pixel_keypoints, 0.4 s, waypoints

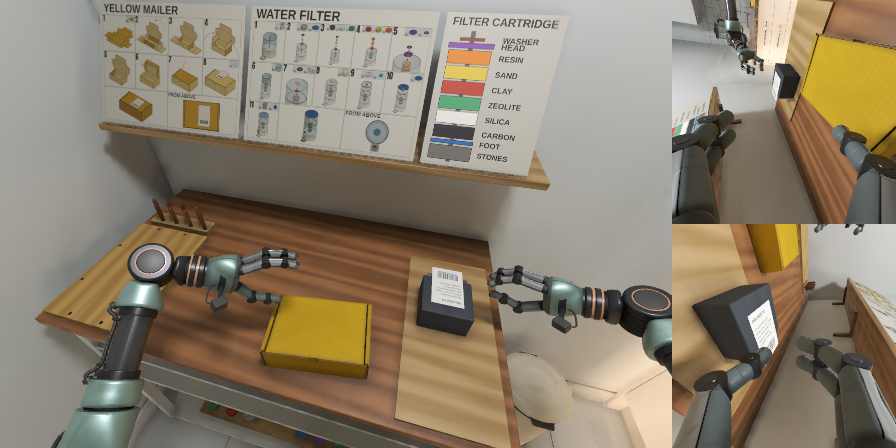R 358 142 665, -81 -6 59, -30 -82 -49, 25, tips 0 -22 145, 12 21 146, -12 20 146. L -111 117 617, 91 18 37, -37 74 56, 109, tips 0 64 145, 12 -63 147, -12 -63 147. Base. Head 0 41. Camera 1563, 0 -75 -66

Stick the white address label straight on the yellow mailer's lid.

R705580624647580611646556610t500500500i500500500m500500500 L401619452454658452474601434t500500500i500500500m500500500 B500500500
